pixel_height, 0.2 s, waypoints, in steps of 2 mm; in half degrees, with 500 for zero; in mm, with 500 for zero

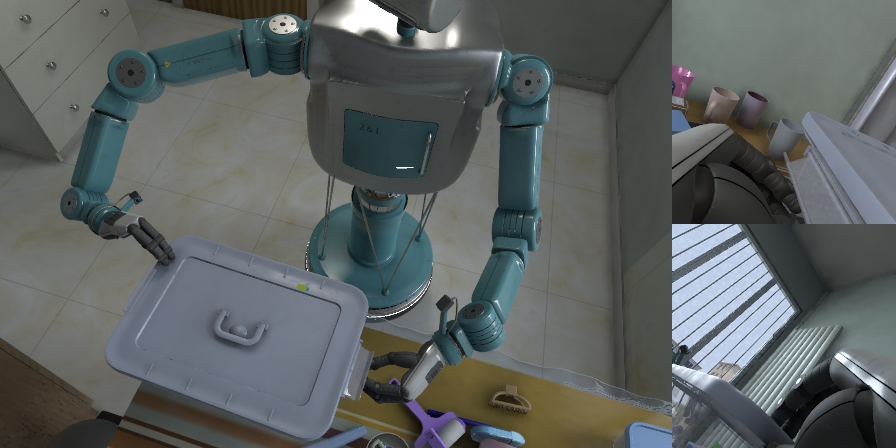R -303 809 464, 70 48 -53, 38 -88 -29, 14, tips 16 34 124, 21 62 124, 5 64 124. L 73 855 263, -92 34 17, 18 -1 98, 2, tips 15 -38 124, 21 -56 125, 4 -55 125. Camera 1752, 2 83 56, 100 -3 0

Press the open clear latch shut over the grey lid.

R165257471502500502486t504539478i499475490m500486495 L368370456500500500501t500501500i500500500m500500501
